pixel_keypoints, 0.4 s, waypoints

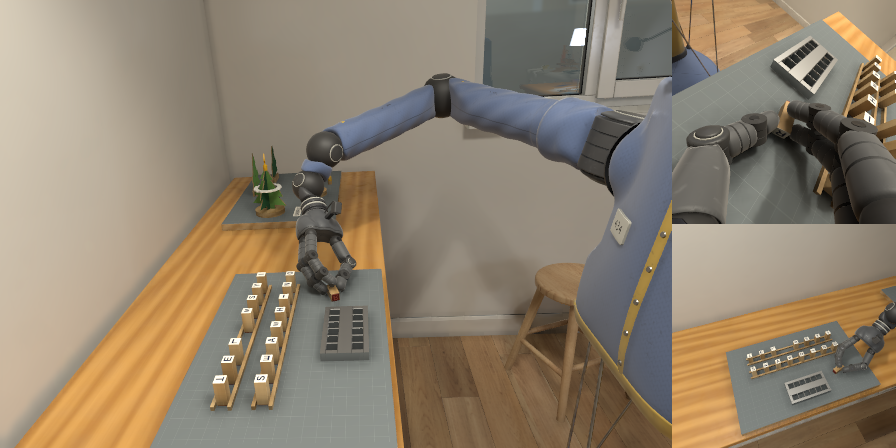R -8 121 1040, 22 81 -55, -84 -13 -53, 9, tips 0 -17 176, 15 13 177, -15 17 178. Base. Camera 543, -6 -93 -37

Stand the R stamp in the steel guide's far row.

R480494470498571489492571491t500503499i500500500m500495498 B500500500
